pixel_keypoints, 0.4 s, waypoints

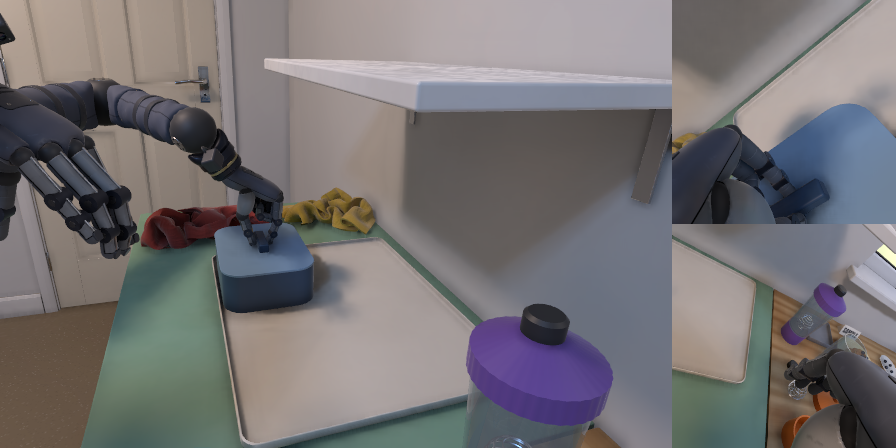R -244 7 393, -3 93 36, 100 5 -4, 96, tips 15 -12 123, 21 106 124, 4 106 125, -13 107 122, -28 104 102. L -133 24 811, -3 93 37, -94 10 -32, 7, tips 15 -29 125, 17 -57 126, 7 -45 63, -10 -43 56, -22 -42 51. Camera 412, 3 -93 -36

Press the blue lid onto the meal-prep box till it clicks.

R195302499162506499288516499 L425424500417519499435517501t500505500i499495500m500500500r500500500l500500500
